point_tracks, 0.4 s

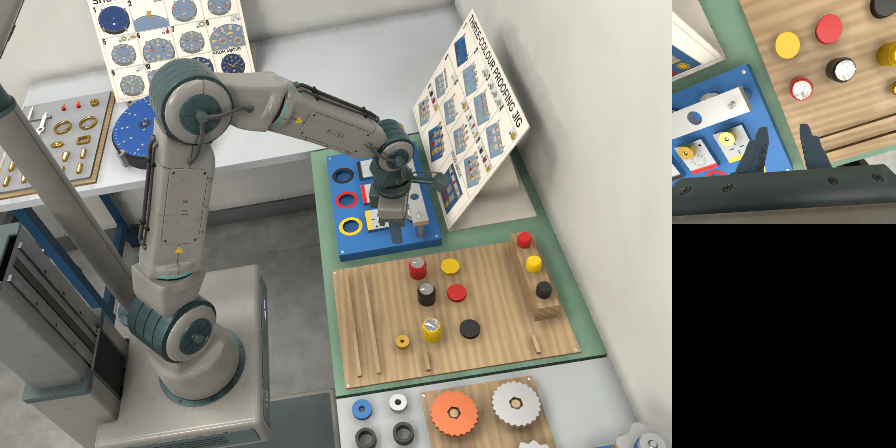R 122 9 1204, 14 64 76, -17 77 -62, 36. Base. Camera 1037, -14 -64 -75
0: (392.6, 186.1, 1.114)
1: (398.5, 216.9, 1.222)
2: (395.6, 238.9, 1.187)
base: (0.000, 0.000, 0.000)

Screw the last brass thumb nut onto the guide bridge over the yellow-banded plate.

0: (393.8, 234.6, 1.060)
1: (393.0, 263.3, 1.169)
2: (404.1, 285.8, 1.133)
